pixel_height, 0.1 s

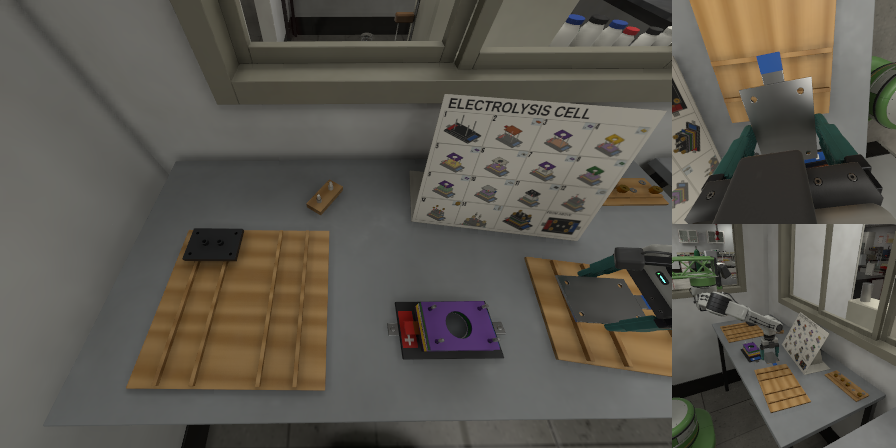R 480 418 101, 1 100 0, -6 0 -100, 84. Base. Camera 528, 0 85 52, 100 0 0

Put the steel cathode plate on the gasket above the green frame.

R581301119500498501490
